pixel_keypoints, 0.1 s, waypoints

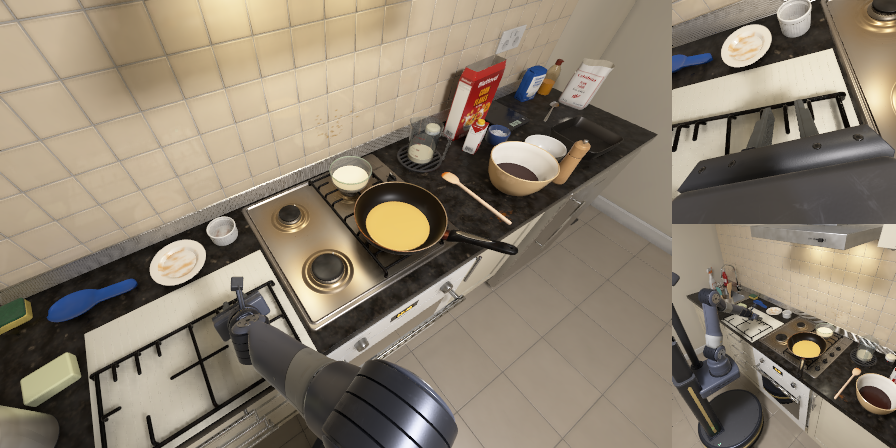R -250 193 742, -45 -7 89, 80 -48 37, 32. Base. Camera 792, -1 -63 -78

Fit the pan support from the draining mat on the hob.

R403651482386633486406615486 B500500500
